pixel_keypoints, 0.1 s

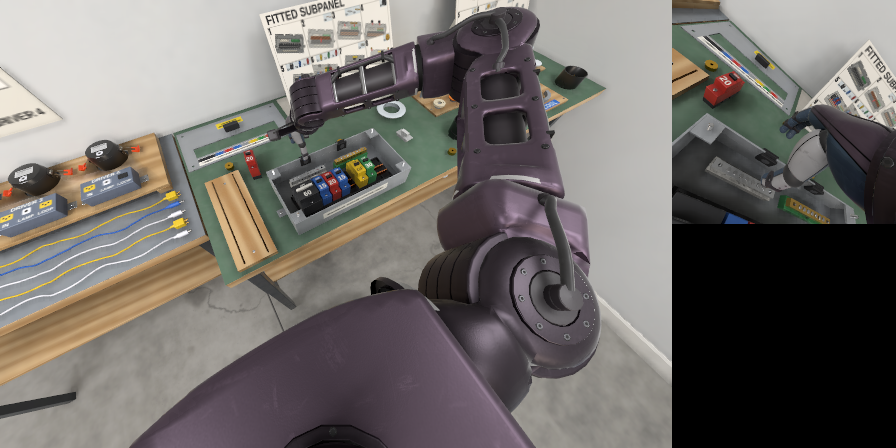R -94 -200 584, 1 47 88, -42 -80 43, 59, tips 12 3 104, 20 75 105, 6 75 105, -8 34 55, -18 33 50. Base. Camera 1380, 0 -47 -88

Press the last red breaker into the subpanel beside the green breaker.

R427317506445395509437369502t500500500i500500499m500501500l500500499
